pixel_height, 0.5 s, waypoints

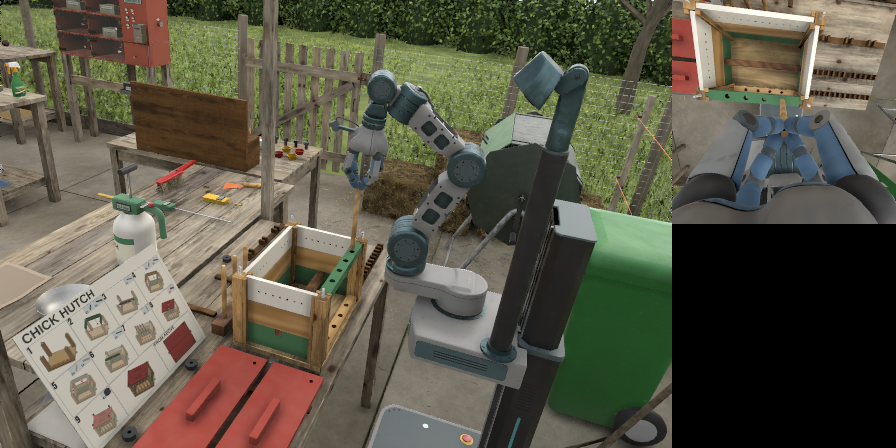R 103 506 1256, -11 99 6, 86 7 51, 7, tips 0 -12 156, 13 0 156, 0 14 156, -13 0 156. Base. Camera 950, 4 45 89, 100 -8 0

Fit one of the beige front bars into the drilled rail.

R358186431499500500493t500521486i467500474m500465474r534500474 B500500500
